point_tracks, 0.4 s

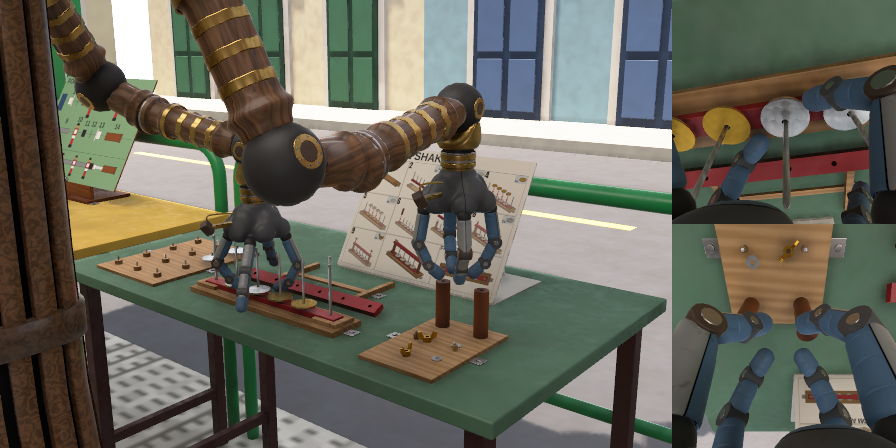R 211 80 1349, 2 97 24, -4 -24 97, 39, tips 0 -30 179, 29 0 179, 0 29 179, -29 0 179. L -153 129 1540, 2 97 24, -99 -1 13, 55, tips 0 37 169, 143 0 160, 0 -37 168, -143 0 161. Base. Camera 520, -2 -97 -24
0: (456.3, 201.5, 1.320)
1: (458.4, 273.5, 1.320)
2: (451.8, 263.4, 1.378)
3: (0.000, -0.030, 0.179)
4: (0.029, 0.000, 0.179)
5: (0.000, 0.029, 0.179)
6: (-0.029, 0.000, 0.179)
10: (255.8, 229.5, 1.511)
11: (240.4, 287.0, 1.545)
12: (276.9, 287.9, 1.535)
13: (0.000, 0.037, 0.169)
14: (0.143, 0.000, 0.160)
15: (0.000, -0.037, 0.168)
16: (-0.143, 0.000, 0.161)
base: (0.000, 0.000, 0.000)

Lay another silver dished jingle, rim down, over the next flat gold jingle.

0: (456.4, 201.5, 1.320)
1: (458.5, 273.5, 1.320)
2: (451.9, 263.4, 1.378)
4: (0.030, 0.000, 0.179)
5: (0.000, 0.030, 0.179)
6: (-0.030, 0.000, 0.179)
10: (255.7, 220.9, 1.506)
11: (239.9, 278.8, 1.540)
12: (277.0, 279.7, 1.530)
13: (0.000, 0.037, 0.168)
14: (0.146, 0.000, 0.158)
16: (-0.147, 0.000, 0.156)
